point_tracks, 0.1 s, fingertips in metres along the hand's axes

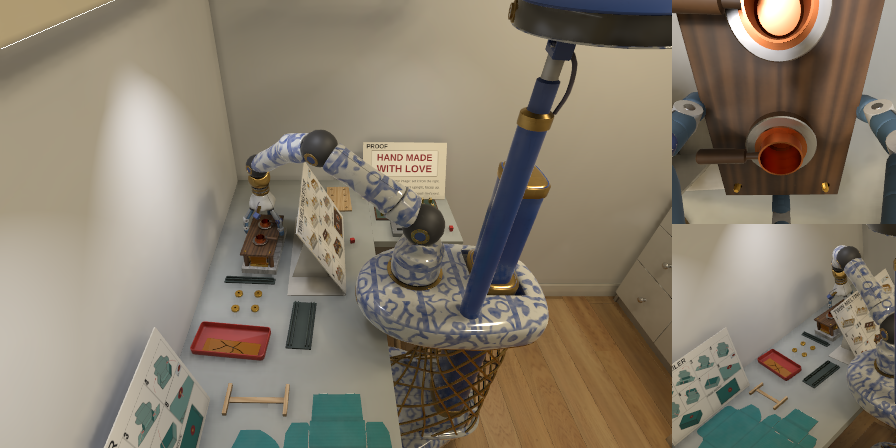R -256 1 1450, -1 75 66, -83 -37 41, 122, tips 0 -74 147, 59 33 148, -58 30 147. Base. Camera 993, 1 -78 -62
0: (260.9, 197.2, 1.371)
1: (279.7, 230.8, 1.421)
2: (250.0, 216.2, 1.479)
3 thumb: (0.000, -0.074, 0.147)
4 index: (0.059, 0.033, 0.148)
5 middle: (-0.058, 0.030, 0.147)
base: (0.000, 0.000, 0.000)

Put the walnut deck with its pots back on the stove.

0: (260.9, 196.9, 1.372)
1: (278.0, 229.8, 1.424)
2: (251.5, 216.8, 1.476)
3 thumb: (0.002, -0.054, 0.150)
4 index: (0.041, 0.013, 0.149)
5 middle: (-0.051, 0.024, 0.148)
